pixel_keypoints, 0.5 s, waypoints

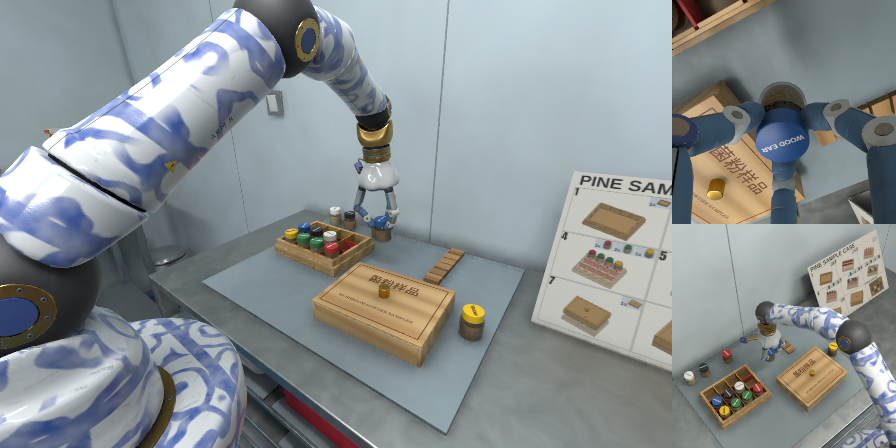R 109 -6 747, 14 90 42, 99 -8 -14, 30, tips 0 -24 146, 19 11 145, -21 12 146. Base. Camera 1282, -5 -92 -39

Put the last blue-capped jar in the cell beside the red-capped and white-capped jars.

R505421593499491571514491583t500509496i490494496m512492494 B500500500
